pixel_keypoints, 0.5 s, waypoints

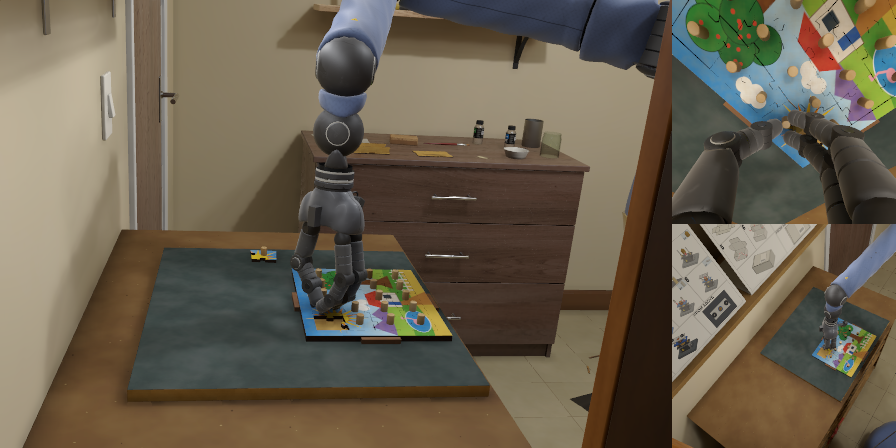R -20 115 1149, -9 97 23, 79 21 -57, 3, tips 0 -13 177, 15 14 178, -15 10 178. Base. Camera 510, 7 -95 -30

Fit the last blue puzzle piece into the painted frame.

R492498500479603502494610498t500495500i500505500m500505500 B500500500
